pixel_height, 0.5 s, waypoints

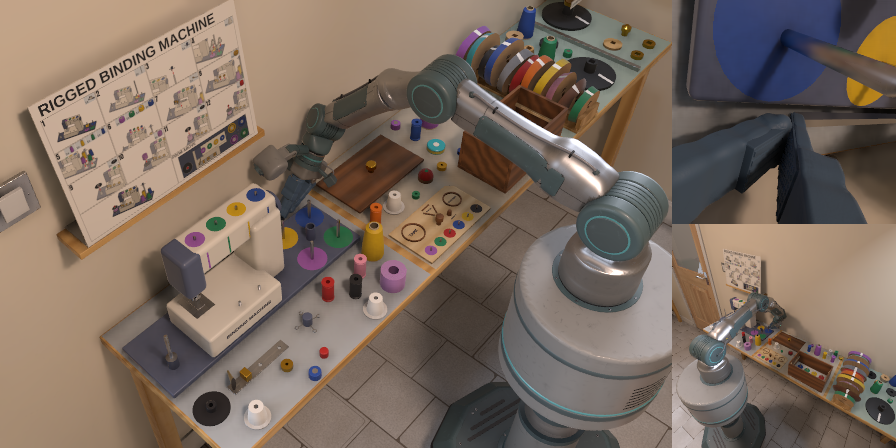R -125 1324 1255, -42 83 -36, -55 -55 -63, 0. Base. Camera 1341, 0 74 68, 100 0 0

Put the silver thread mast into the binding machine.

R262226018504498501500
